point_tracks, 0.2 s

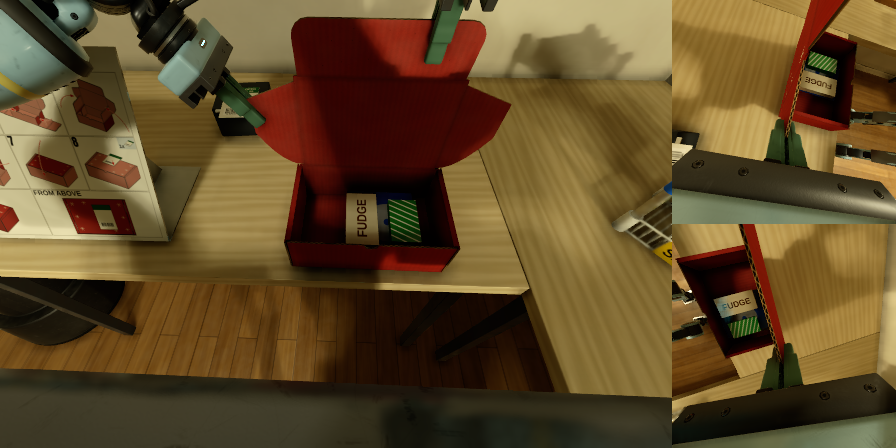R 118 -210 335, 1 39 92, 5 -92 39, 3. L -122 -165 427, 58 47 67, 1 82 -58, 2. Base. Head 2 56. Camera 1242, 0 -56 -83
0: (480.7, -96.0, 0.225)
1: (434.7, 54.5, 0.331)
2: (433.0, 41.7, 0.340)
10: (180.7, 44.9, 0.347)
11: (254.2, 119.3, 0.421)
12: (256.4, 110.7, 0.433)
base: (0.000, 0.000, 0.000)
head: (0.039, 0.971)

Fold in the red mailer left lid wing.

0: (483.4, -66.5, 0.218)
1: (433.6, 61.8, 0.334)
2: (433.2, 44.0, 0.339)
10: (182.5, 43.4, 0.349)
11: (255.0, 118.6, 0.421)
12: (257.4, 109.7, 0.435)
